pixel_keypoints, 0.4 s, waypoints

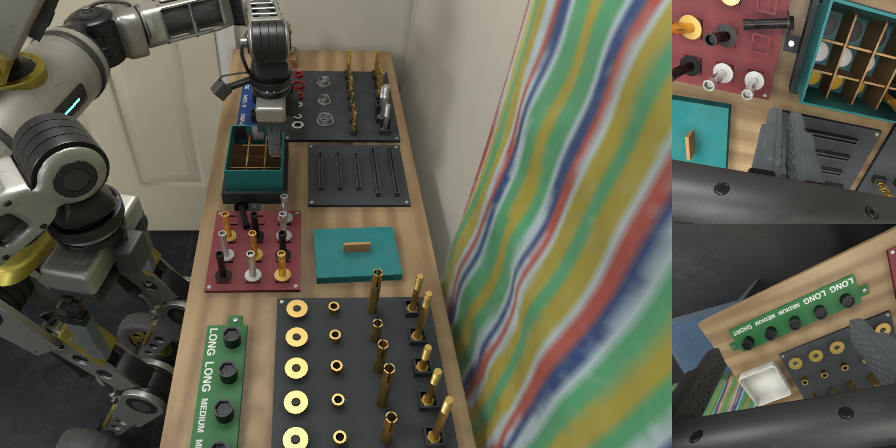R -240 88 604, -4 69 72, 17 -71 68, 110. L -113 -144 991, -4 68 73, -4 -73 68, 6. Base. Camera 777, 4 -69 -72

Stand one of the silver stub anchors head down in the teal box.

R257507500 L437305497441378502439399492 B500500500
